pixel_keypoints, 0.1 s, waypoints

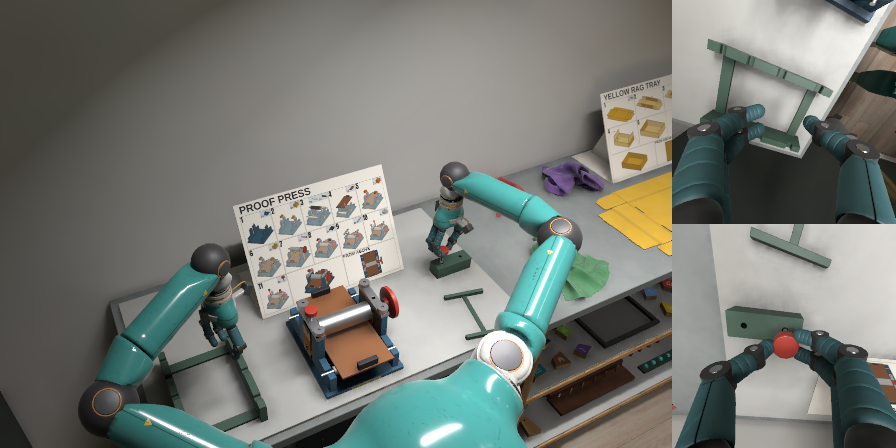R 292 65 1643, 0 78 63, -81 36 -45, 18, tips 0 -18 145, 12 18 146, -12 18 146. L -229 255 1274, 1 78 62, 70 43 -56, 42, tips 0 30 146, 12 -29 146, -12 -29 146. Base. Camera 1177, 0 -78 -63

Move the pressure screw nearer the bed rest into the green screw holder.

R611484501610533499603538503t500527486i500479491m500477490 L383620500399692500382668500t500500500i500499500m500500500 B500500500
